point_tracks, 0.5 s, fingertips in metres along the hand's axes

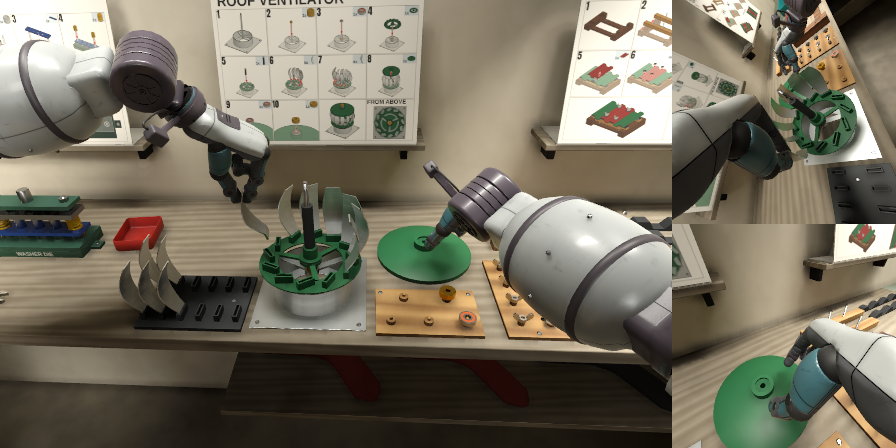R 220 20 879, -33 49 81, 75 -38 54, 38, tips 21 18 153, 22 98 154, 8 54 93. L -165 -54 768, -10 70 70, -94 16 -30, 0, tips 21 -48 153, 25 -65 155, 9 -55 79. Base. Camera 574, -3 -84 -55
0: (479.6, 201.2, 0.782)
1: (435.1, 238.7, 0.863)
2: (452.9, 227.3, 0.894)
3 thumb: (0.021, 0.018, 0.153)
4 index: (0.022, 0.098, 0.154)
5 middle: (0.008, 0.054, 0.093)
10: (237.7, 134.6, 0.683)
11: (235.6, 193.1, 0.765)
12: (247.0, 191.5, 0.771)
13 thumb: (0.021, -0.048, 0.153)
14 index: (0.025, -0.065, 0.155)
15 middle: (0.009, -0.055, 0.079)
base: (0.000, 0.000, 0.000)

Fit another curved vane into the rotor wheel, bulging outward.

0: (479.8, 201.4, 0.782)
1: (435.2, 238.9, 0.864)
2: (453.1, 227.4, 0.895)
3 thumb: (0.022, 0.019, 0.153)
4 index: (0.021, 0.098, 0.154)
5 middle: (0.008, 0.055, 0.092)
10: (245.2, 137.2, 0.689)
11: (242.1, 194.9, 0.771)
12: (253.4, 193.3, 0.777)
13 thumb: (0.022, -0.058, 0.150)
14 index: (0.027, -0.054, 0.151)
